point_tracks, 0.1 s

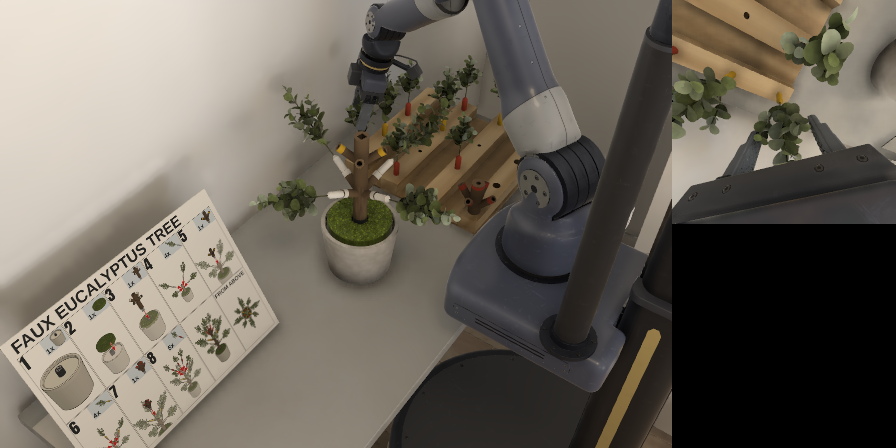R 50 -237 1670, -22 70 68, 9 71 -70, 68. Base. Camera 1173, -1 -71 -71
0: (372.6, 65.3, 1.588)
1: (356.3, 100.0, 1.701)
2: (360.8, 125.0, 1.639)
base: (0.000, 0.000, 0.000)

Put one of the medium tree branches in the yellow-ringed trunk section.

0: (372.5, 53.7, 1.569)
1: (356.8, 92.1, 1.677)
2: (359.7, 113.4, 1.620)
